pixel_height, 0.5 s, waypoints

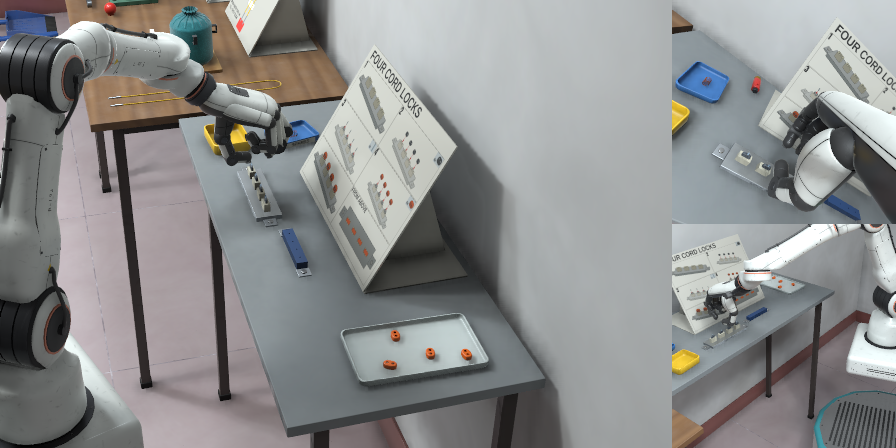R -134 1008 1766, 15 99 2, 96 -15 25, 10, tips 24 44 155, 25 89 157, 9 61 105, -14 57 94, -30 55 85. Base. Camera 1077, 1 55 84, 100 -1 0

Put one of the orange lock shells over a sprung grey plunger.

R296211070499520506499t500500500i500499500m500500500r500501499l500500500 B500500500
